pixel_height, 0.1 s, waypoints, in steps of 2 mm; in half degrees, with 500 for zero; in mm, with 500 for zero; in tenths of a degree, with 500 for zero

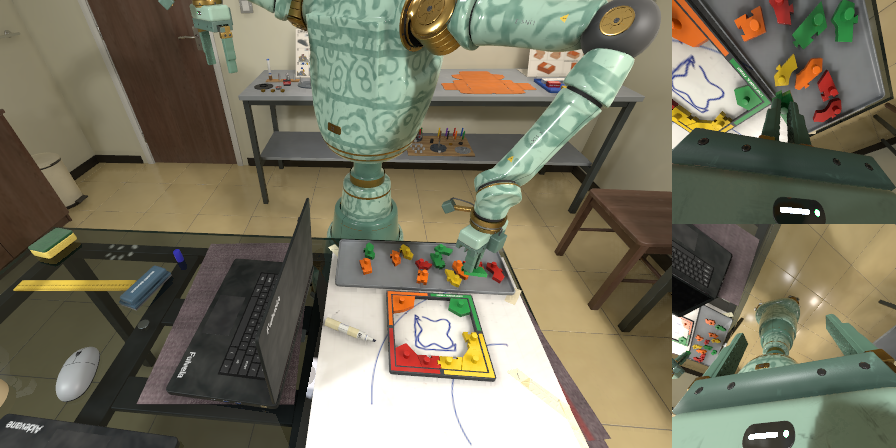R -289 183 873, 0 100 0, -65 0 76, 110. L 305 558 531, 0 100 0, 80 0 61, 11. Base. Camera 1390, -2 63 78, 100 3 0

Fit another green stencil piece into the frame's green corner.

R220062604500500500500 L473279417500415500496 B500500500
